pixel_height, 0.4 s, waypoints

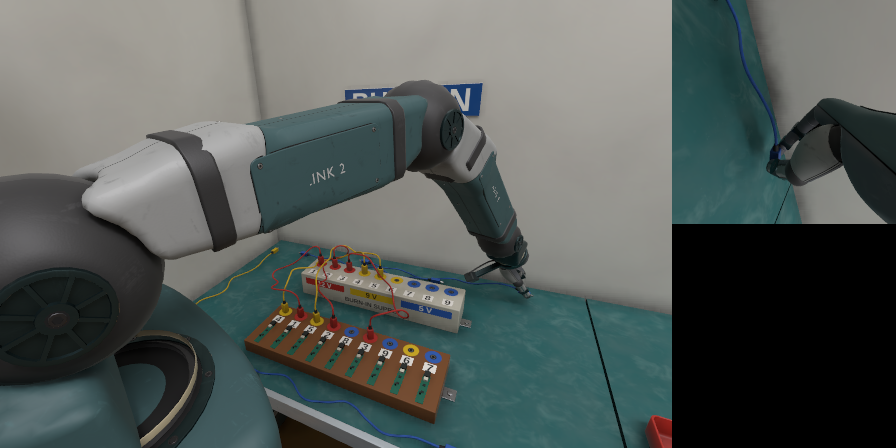R 413 468 649, 51 85 -12, 25 -1 97, 2, tips 15 33 124, 16 56 126, 6 44 65. Base. Camera 508, -2 39 92, 100 6 0

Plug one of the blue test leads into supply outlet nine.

R523286046501506507498t502507498i501494498m500500500 B500500500
